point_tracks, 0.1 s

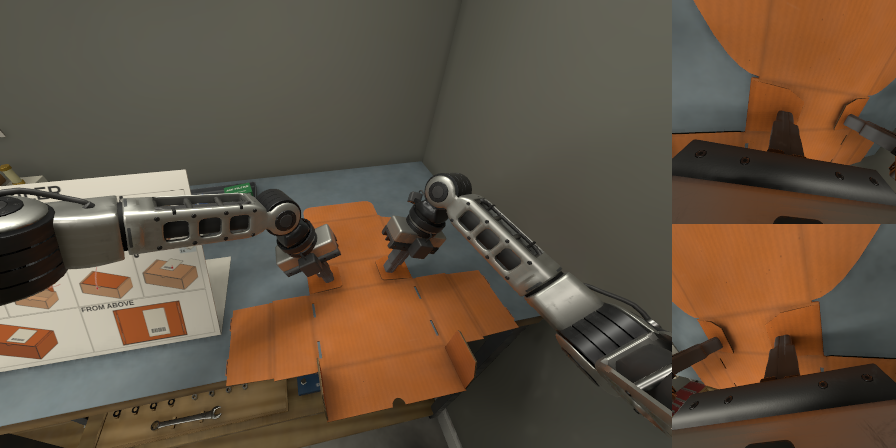R 119 92 601, -36 72 59, 91 14 38, 0. L -18 110 582, 37 62 70, 91 -40 -12, 0. Base. Head -9 43. Camera 1359, 0 -73 -68
0: (419.3, 225.9, 0.530)
1: (385.6, 264.5, 0.597)
2: (393.2, 265.2, 0.605)
10: (301.0, 242.4, 0.498)
11: (330.8, 272.8, 0.581)
12: (322.3, 276.3, 0.583)
base: (0.000, 0.000, 0.000)
head: (-0.150, 0.751)

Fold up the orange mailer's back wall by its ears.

0: (419.3, 233.7, 0.520)
1: (385.1, 272.6, 0.586)
2: (392.9, 273.3, 0.594)
10: (299.4, 250.8, 0.488)
11: (330.2, 281.1, 0.569)
12: (321.5, 284.7, 0.571)
